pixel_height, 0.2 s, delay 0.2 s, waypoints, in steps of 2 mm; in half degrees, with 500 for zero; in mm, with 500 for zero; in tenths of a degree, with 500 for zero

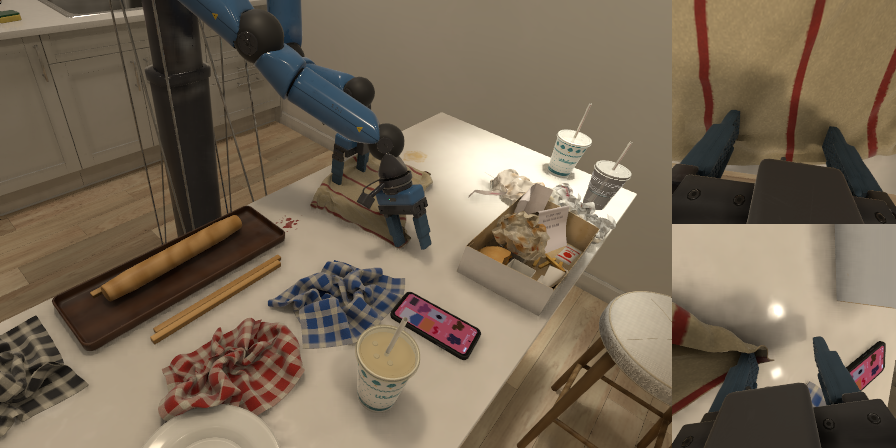R 221 608 716, 37 87 -34, 63 -50 -59, 60. L 94 626 1005, 1 100 -1, -68 0 -73, 90. Base. Camera 1560, 6 63 78, 100 -9 0

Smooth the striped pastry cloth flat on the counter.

R411241475500500500501 L343171464500500501501 B500500500
